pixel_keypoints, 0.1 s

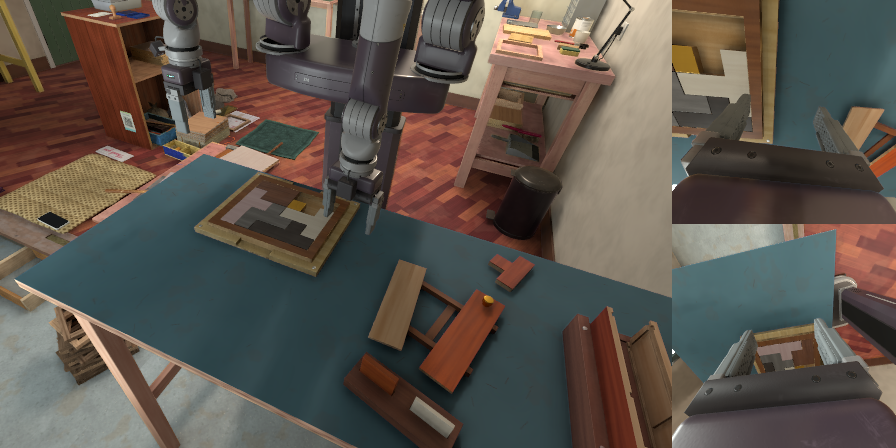R -315 -237 813, -7 76 64, 39 -57 72, 81. L 28 -13 762, -9 76 65, 87 37 -31, 89. Base. Camera 1372, 8 -76 -64

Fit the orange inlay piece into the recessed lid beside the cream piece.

R351260500 L548422493562510491516480497 B500500500
